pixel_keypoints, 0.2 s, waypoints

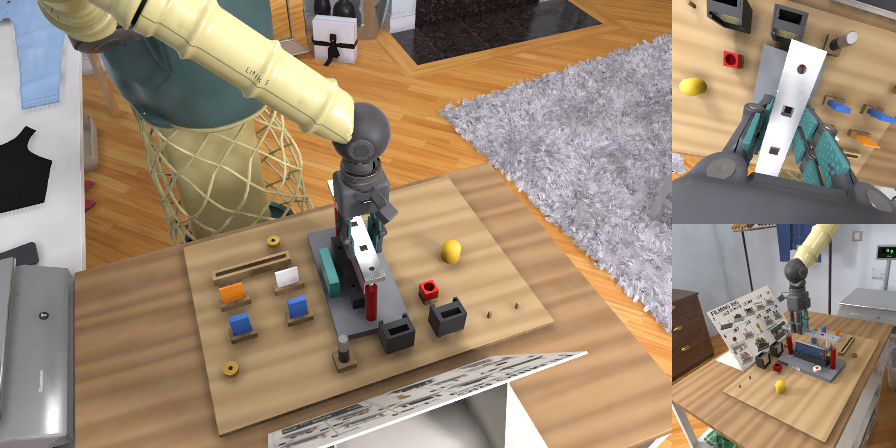R 44 27 951, 4 69 72, -97 21 -15, 36. Base. Camera 894, -4 -69 -73

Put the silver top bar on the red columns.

R524450502529521500518524506 B500500500
